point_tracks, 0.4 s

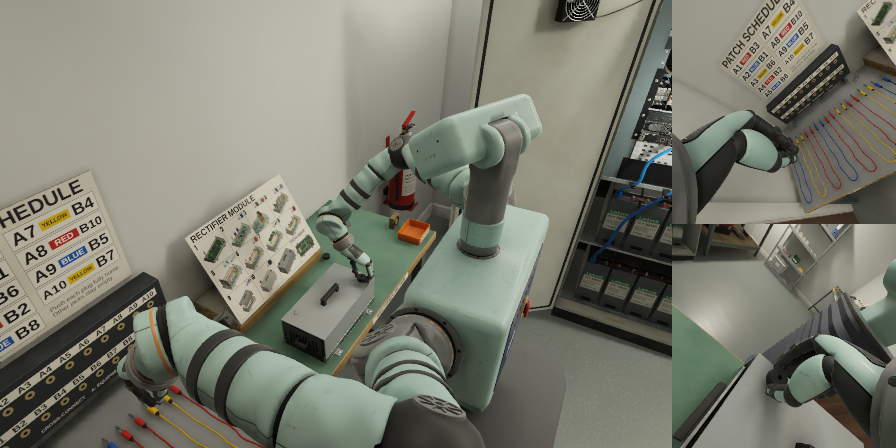R 77 159 1301, 5 82 57, 81 31 -50, 19, tips 13 23 104, 20 54 105, 6 55 105. L -253 242 602, 4 82 57, 92 19 -33, 0, tips 13 -35 104, 20 -41 105, 5 -41 105. Base. Camera 995, -4 -82 -57
0: (360.1, 244.2, 1.232)
1: (355.2, 273.2, 1.311)
2: (366.0, 277.9, 1.291)
3: (0.013, 0.023, 0.104)
4: (0.020, 0.054, 0.105)
5: (0.006, 0.055, 0.105)
10: (128.1, 338.4, 0.534)
11: (160.4, 397.9, 0.599)
12: (149.2, 393.3, 0.605)
13: (0.013, -0.035, 0.104)
14: (0.020, -0.041, 0.105)
15: (0.005, -0.041, 0.105)
base: (0.000, 0.000, 0.000)

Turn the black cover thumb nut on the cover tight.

0: (360.5, 244.2, 1.232)
1: (360.5, 273.0, 1.311)
2: (361.5, 278.3, 1.291)
3: (0.016, 0.048, 0.094)
4: (0.018, 0.042, 0.101)
5: (0.005, 0.042, 0.100)
10: (127.9, 338.6, 0.534)
11: (160.2, 398.1, 0.599)
12: (149.0, 393.5, 0.605)
13: (0.013, -0.039, 0.103)
14: (0.020, -0.040, 0.105)
15: (0.006, -0.040, 0.105)
